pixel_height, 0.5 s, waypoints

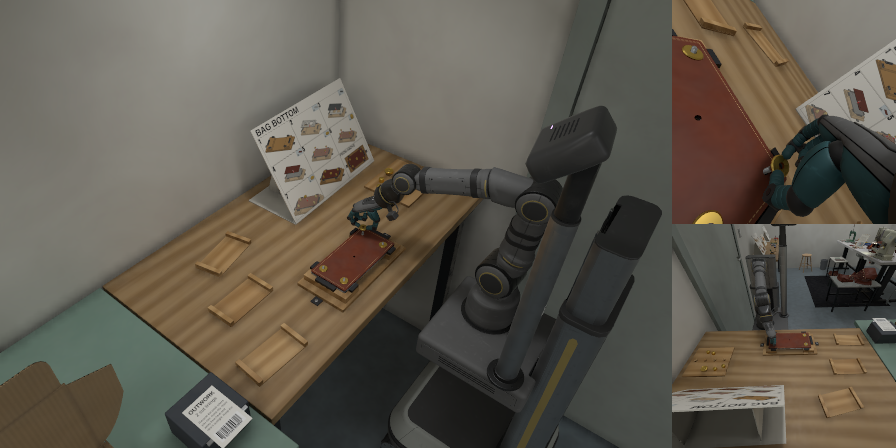R 84 945 1089, 0 100 0, -92 0 39, 8, tips 14 24 91, 15 52 91, 6 37 55. Base. Camera 1006, 1 65 76, 100 -1 0

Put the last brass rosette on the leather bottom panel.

R362231048500500500496t500502499i500496498m500500500
